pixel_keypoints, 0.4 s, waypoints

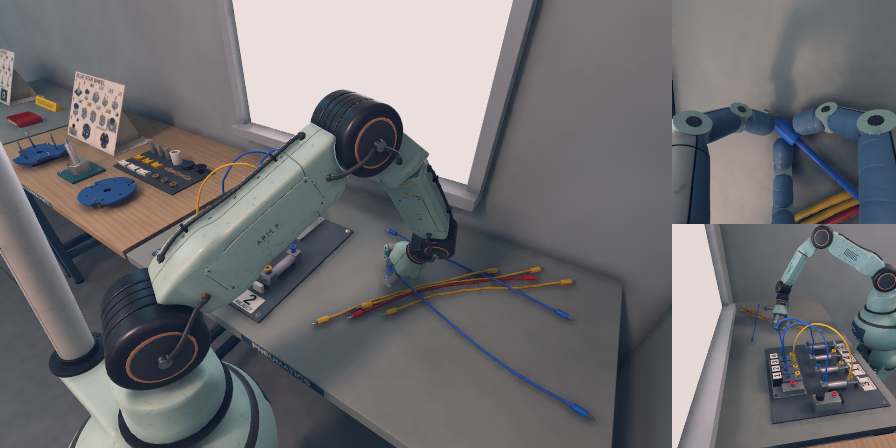R 153 128 968, -25 40 88, 42 86 -27, 19, tips 0 -18 132, 16 8 132, -15 7 132. Base. Camera 693, -1 -80 -60

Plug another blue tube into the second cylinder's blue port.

R573550505552564503557578506t500499500i497499500m504499500 B500500500
